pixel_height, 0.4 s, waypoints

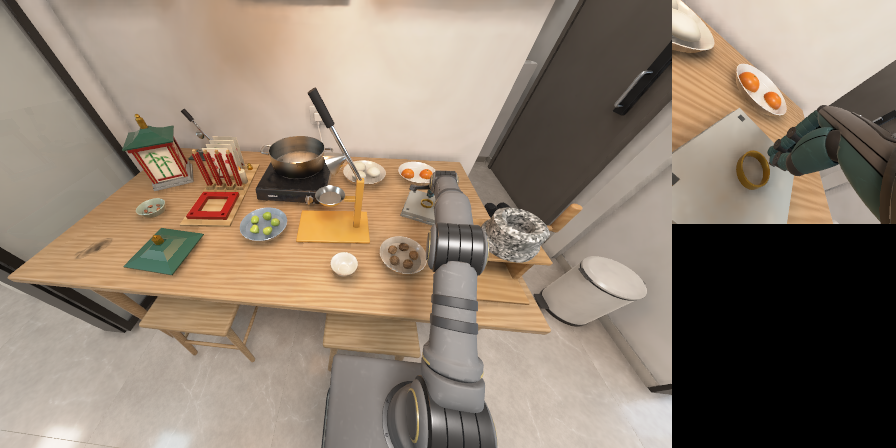R 358 532 672, 10 97 22, 40 -25 88, 0, tips 12 34 104, 19 40 105, 5 41 105. Base. Head 6 46. Camera 613, 0 72 70, 100 0 0

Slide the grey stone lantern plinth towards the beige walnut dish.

R426202044500500500501t501504499i501500500m499499500 B500500500
